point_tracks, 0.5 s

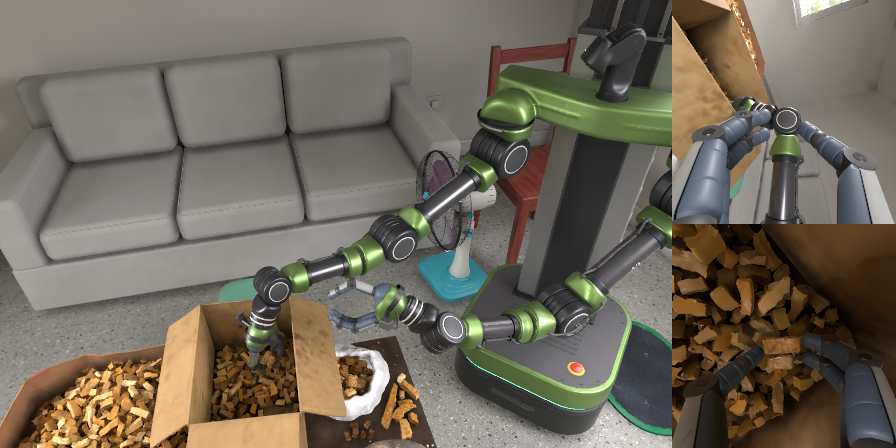R -172 347 1275, 7 71 70, 55 -61 57, 41, tips 0 -30 145, 12 28 146, -12 27 147. L -2 175 1060, -98 5 17, -10 -95 -29, 30, tips 0 24 145, 12 -23 146, -12 -23 146. Camera 1078, -5 -80 -60
0: (260.1, 331.3, 1.192)
1: (260.8, 366.5, 1.258)
2: (275.6, 348.5, 1.293)
3: (0.000, -0.030, 0.145)
4: (0.012, 0.028, 0.146)
5: (-0.012, 0.027, 0.147)
10: (390.2, 303.1, 1.039)
11: (332.9, 294.1, 1.053)
12: (335.3, 315.0, 1.067)
13: (0.000, 0.024, 0.145)
14: (0.012, -0.023, 0.146)
15: (-0.012, -0.023, 0.146)

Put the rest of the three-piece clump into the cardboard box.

0: (260.2, 331.4, 1.193)
1: (259.6, 368.3, 1.256)
2: (277.2, 346.9, 1.297)
3: (0.000, -0.035, 0.146)
4: (0.012, 0.036, 0.147)
5: (-0.012, 0.032, 0.147)
10: (390.3, 303.1, 1.039)
11: (332.9, 294.0, 1.052)
12: (335.3, 315.0, 1.067)
13: (0.000, 0.025, 0.145)
